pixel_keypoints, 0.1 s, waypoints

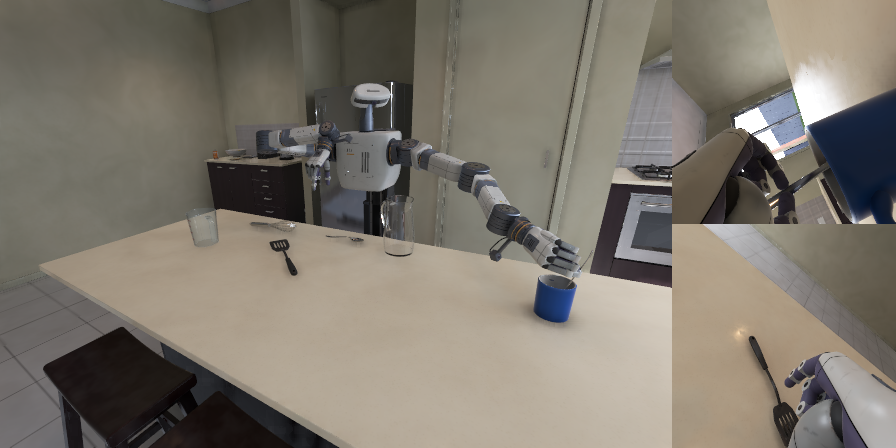R -60 -156 1251, 5 95 32, -53 29 -79, 56, tips 15 -2 124, 16 95 125, 6 44 74, -10 40 66, -21 39 60. L 575 111 733, 84 41 -35, 49 -29 82, 0, tips 18 -34 107, 19 -53 108, 6 -43 68, -10 -41 60, -22 -41 54. Base. Camera 1373, -4 -95 -32

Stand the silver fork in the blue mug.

R467384529473427521465431536t501515487i500483483m500500500r500500500l500499500 L688536503742564512744573493t498514499i497482499m500500502r500500502l500501502 B500501500
